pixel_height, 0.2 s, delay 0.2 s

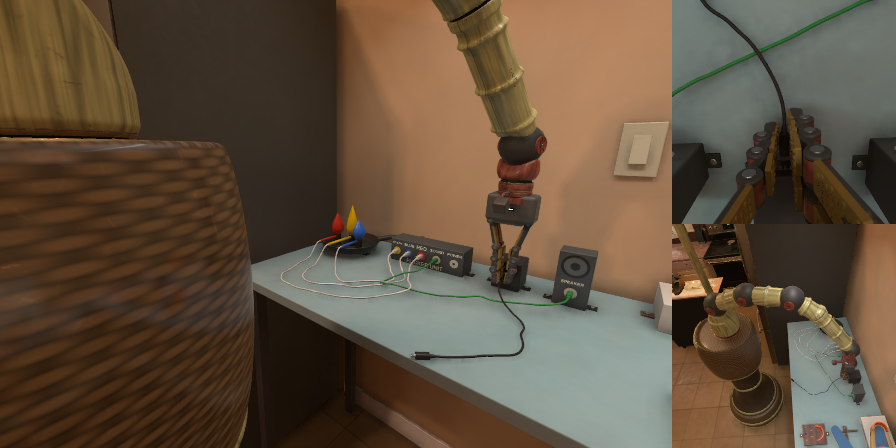R 371 276 650, 0 100 0, -75 0 67, 9. Base. Camera 322, 0 24 97, 100 0 0

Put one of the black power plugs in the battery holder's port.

R503272047501500499491 B500500500
